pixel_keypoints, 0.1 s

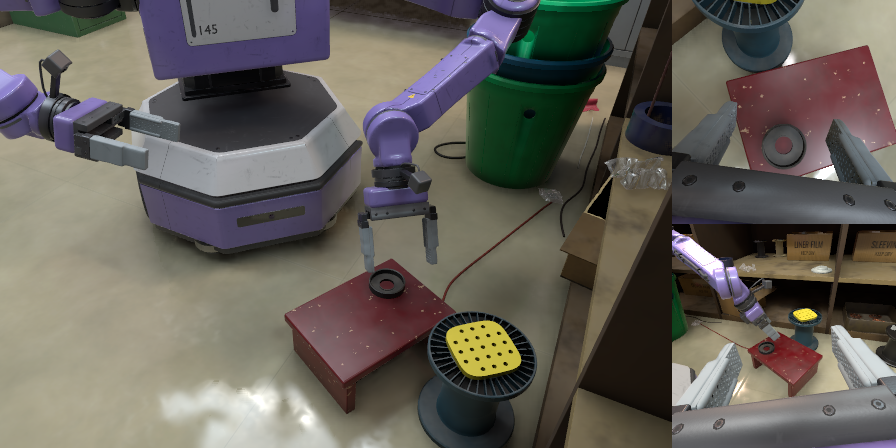R -254 -113 746, 97 26 -2, -15 49 -86, 94. L 106 59 867, 10 98 15, -98 12 -14, 94. Camera 772, 0 -78 -62

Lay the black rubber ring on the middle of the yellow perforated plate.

R240347500 L547455541520565542585552540
